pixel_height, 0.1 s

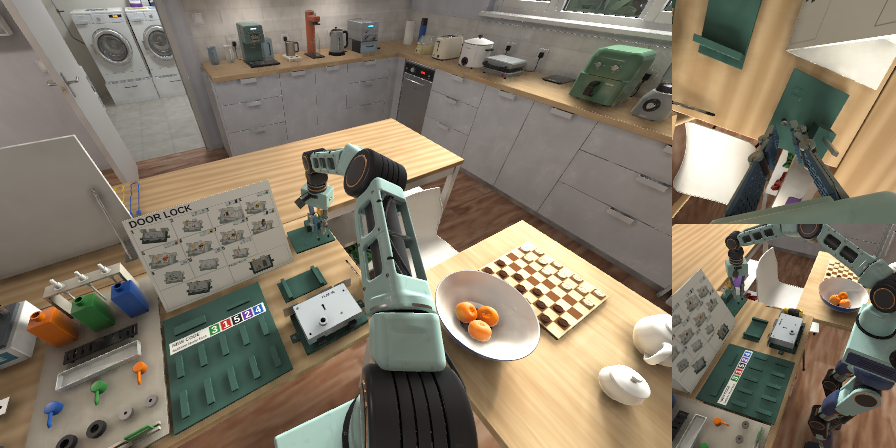R -64 699 717, -1 100 -1, -91 -1 41, 22. Base. Camera 771, 0 69 73, 100 0 0

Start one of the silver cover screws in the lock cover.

R318228066500498500496
